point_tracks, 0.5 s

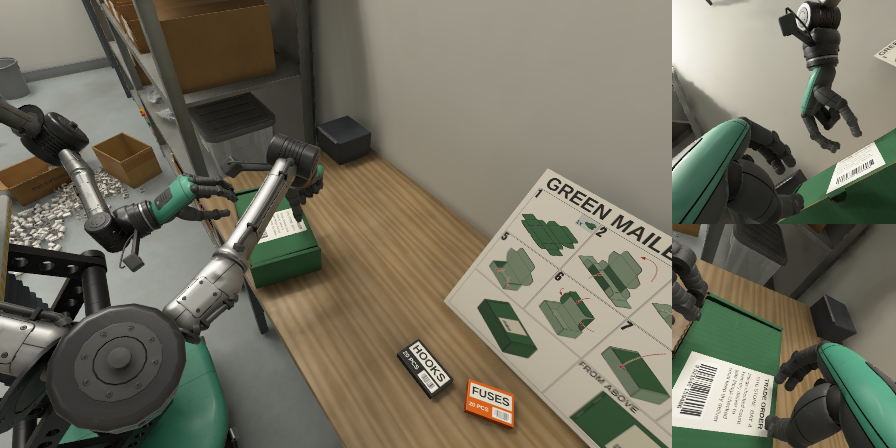R -78 -35 717, 2 71 71, -5 -71 71, 36, tips 15 22 125, 24 73 126, 6 73 126, -10 40 66, -21 39 60. L -225 -45 715, 75 5 66, -45 77 45, 28, tips 14 -19 125, 23 -62 125, 6 -62 125, -10 -40 66, -21 -39 60. Base. Camera 1394, 1 -70 -72
0: (291.0, 158.1, 0.632)
1: (297.2, 215.7, 0.697)
2: (297.8, 197.7, 0.737)
3: (0.015, 0.022, 0.125)
4: (0.024, 0.073, 0.126)
5: (0.006, 0.073, 0.126)
6: (-0.010, 0.040, 0.066)
7: (-0.021, 0.039, 0.060)
10: (164.8, 195.4, 0.636)
11: (223.4, 210.4, 0.726)
12: (230.4, 192.0, 0.705)
13: (0.014, -0.019, 0.125)
14: (0.023, -0.062, 0.125)
15: (0.006, -0.062, 0.125)
16: (-0.010, -0.040, 0.066)
17: (-0.021, -0.039, 0.060)
base: (0.000, 0.000, 0.000)

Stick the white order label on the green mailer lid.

0: (281.6, 171.0, 0.640)
1: (288.5, 226.7, 0.705)
2: (289.6, 208.6, 0.744)
3: (0.014, 0.022, 0.124)
4: (0.024, 0.072, 0.125)
5: (0.006, 0.072, 0.125)
10: (145.6, 172.8, 0.655)
11: (205.8, 187.7, 0.743)
12: (210.5, 173.6, 0.726)
13: (0.015, -0.030, 0.124)
15: (0.006, -0.061, 0.125)
